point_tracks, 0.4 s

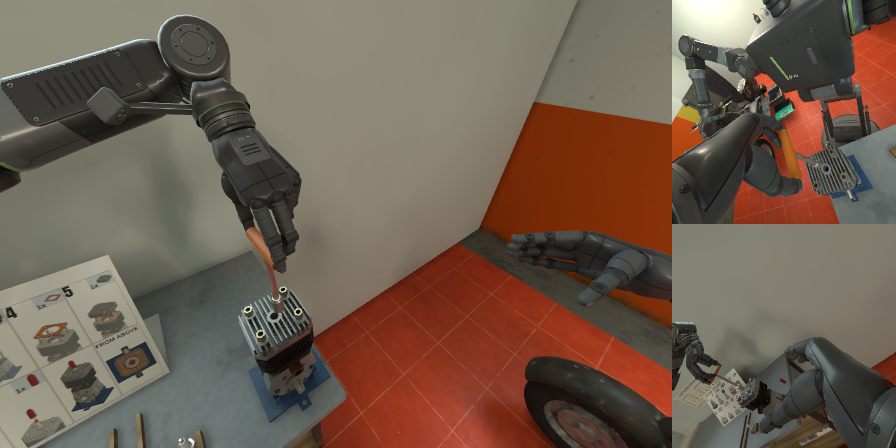R 304 60 363, -97 23 -1, -14 -55 82, 96, tips 15 -12 123, 21 106 124, 4 106 125, -13 107 122, -28 104 102. L -98 21 348, 0 79 61, -69 -44 57, 66, tips 15 -7 125, 25 -100 125, 6 -77 124, -10 -42 56, -22 -42 51. Base. Camera 638, 0 -79 -61
0: (629.1, 246.1, 0.364)
1: (586.6, 297.4, 0.315)
2: (518.3, 240.6, 0.411)
3: (0.015, -0.012, 0.123)
4: (0.021, 0.106, 0.124)
5: (0.004, 0.106, 0.125)
6: (-0.013, 0.107, 0.122)
7: (-0.028, 0.104, 0.102)
10: (243.9, 154.4, 0.275)
11: (247.6, 224.5, 0.372)
12: (281.2, 254.6, 0.323)
13: (0.015, -0.007, 0.125)
14: (0.025, -0.100, 0.125)
15: (0.006, -0.077, 0.124)
16: (-0.010, -0.042, 0.056)
17: (-0.022, -0.042, 0.051)
base: (0.000, 0.000, 0.000)

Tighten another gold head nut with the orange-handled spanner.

0: (629.3, 245.8, 0.363)
1: (586.7, 297.3, 0.315)
2: (518.3, 240.4, 0.410)
10: (276.4, 155.4, 0.272)
11: (278.5, 226.3, 0.369)
12: (300.6, 255.8, 0.321)
13: (0.018, -0.029, 0.123)
14: (0.023, -0.080, 0.127)
15: (0.006, -0.077, 0.125)
16: (-0.011, -0.042, 0.056)
17: (-0.021, -0.041, 0.051)
